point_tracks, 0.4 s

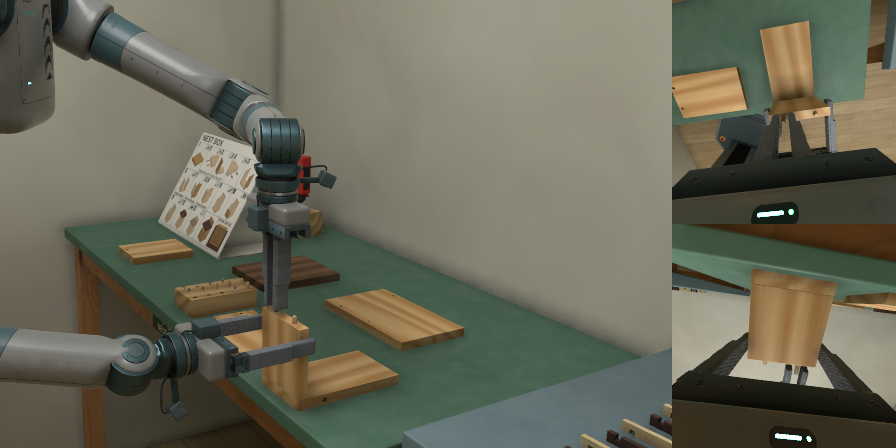R -80 176 1292, 83 -10 55, -55 -22 80, 119. L -97 123 1302, -3 97 25, 54 22 -81, 17. Base. Camera 599, 3 -97 -25
0: (217.3, 346.0, 1.227)
1: (308.0, 347.1, 1.236)
2: (264.5, 318.5, 1.348)
10: (276.1, 227.0, 1.273)
11: (280.7, 302.0, 1.287)
12: (269.6, 295.1, 1.317)
base: (0.000, 0.000, 0.000)

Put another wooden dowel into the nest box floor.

0: (217.0, 345.8, 1.227)
1: (306.0, 345.6, 1.240)
2: (265.7, 319.3, 1.344)
10: (275.9, 213.8, 1.268)
11: (280.5, 289.2, 1.283)
12: (269.5, 282.7, 1.313)
